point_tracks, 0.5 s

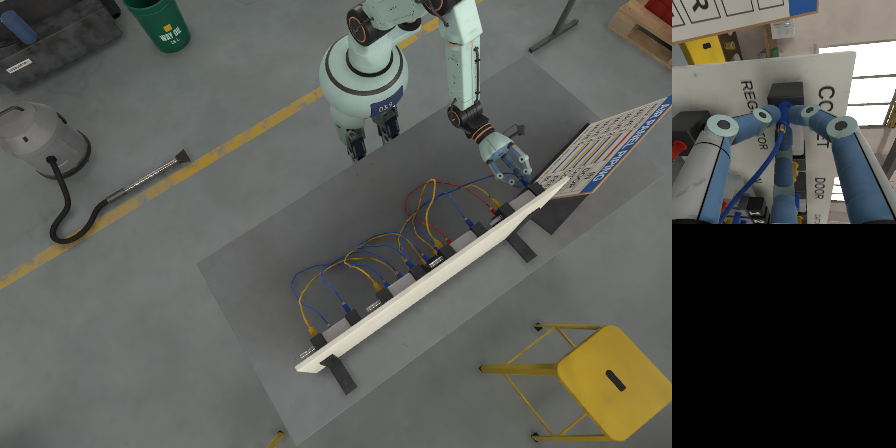R 504 -121 1071, 53 80 -26, -52 7 -85, 10, tips 0 -13 147, 10 6 147, -13 7 147. Base. Camera 2083, -8 -36 -93
0: (492.8, 145.0, 1.103)
1: (521.8, 178.5, 1.084)
2: (520.5, 178.2, 1.058)
3: (0.000, -0.013, 0.147)
4: (0.010, 0.006, 0.147)
5: (-0.013, 0.007, 0.147)
base: (0.000, 0.000, 0.000)

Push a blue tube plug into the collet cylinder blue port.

0: (496.5, 148.4, 1.097)
1: (526.0, 182.2, 1.083)
2: (524.2, 181.9, 1.048)
3: (0.000, 0.012, 0.130)
4: (-0.020, -0.011, 0.122)
5: (0.019, -0.011, 0.121)
